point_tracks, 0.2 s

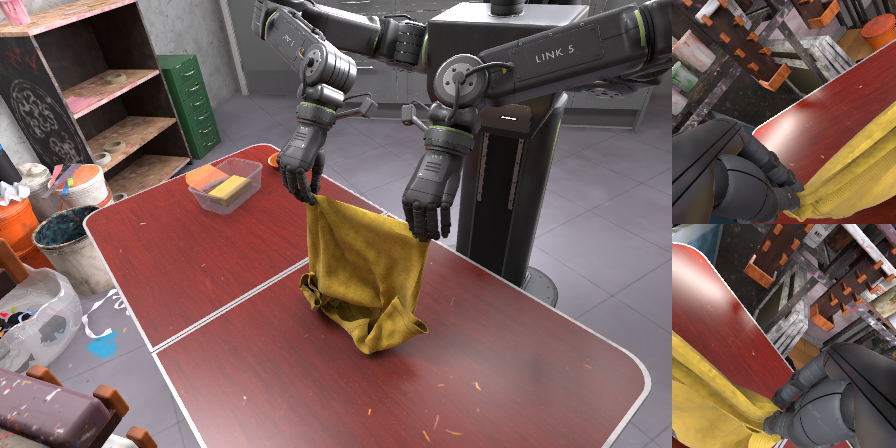R -41 -46 712, 10 79 60, -59 54 -61, 0, tips 14 35 105, 19 45 106, 3 41 106, -11 38 102, -23 40 92. L 122 10 613, 11 79 60, 56 -55 62, 0, tips 11 -37 104, 18 -42 105, 2 -43 107, -10 -38 102, -23 -40 92. Base. Camera 619, -10 -79 -60
0: (299.5, 129.1, 0.640)
1: (313.9, 192.6, 0.718)
2: (306.5, 198.5, 0.706)
3: (0.014, 0.035, 0.105)
4: (0.019, 0.045, 0.106)
5: (0.003, 0.041, 0.106)
6: (-0.011, 0.038, 0.102)
7: (-0.023, 0.040, 0.092)
10: (420.9, 156.1, 0.540)
11: (422.9, 226.1, 0.619)
12: (416.8, 233.9, 0.607)
13: (0.011, -0.037, 0.104)
14: (0.018, -0.042, 0.105)
15: (0.002, -0.043, 0.107)
16: (-0.010, -0.038, 0.102)
17: (-0.023, -0.040, 0.092)
base: (0.000, 0.000, 0.000)

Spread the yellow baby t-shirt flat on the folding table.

0: (288.3, 90.7, 0.591)
1: (305.0, 163.3, 0.670)
2: (296.9, 169.1, 0.657)
3: (0.019, 0.073, 0.080)
4: (0.015, 0.024, 0.094)
5: (0.005, 0.027, 0.098)
6: (-0.011, 0.039, 0.102)
10: (418.6, 113.2, 0.490)
11: (420.5, 195.4, 0.569)
12: (413.7, 203.1, 0.556)
13: (0.019, -0.075, 0.080)
14: (0.015, -0.019, 0.093)
15: (0.005, -0.029, 0.099)
17: (-0.023, -0.041, 0.092)
